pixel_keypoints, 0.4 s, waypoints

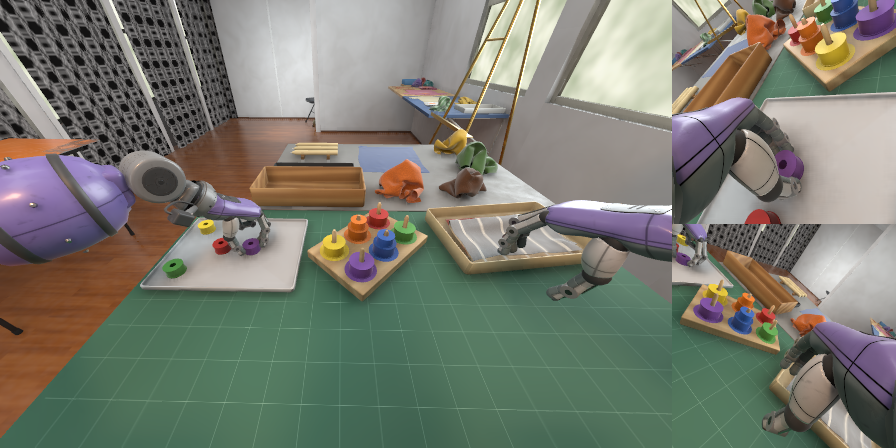R 274 61 315, -7 68 73, -36 -69 62, 60, tips 15 9 125, 21 84 125, 4 84 125, -13 85 122. L -188 46 503, 0 80 61, -72 42 -55, 29, tips 15 -22 125, 23 -66 125, 6 -67 125, -10 -41 62. Base. Head 0 37. Camera 361, 0 -80 -60

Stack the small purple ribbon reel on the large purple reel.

Rt500500500i500500500m500500500r500500500 L400452484407529494422519478t500490498i500505499m500504499r500499496 B500500500 E500500
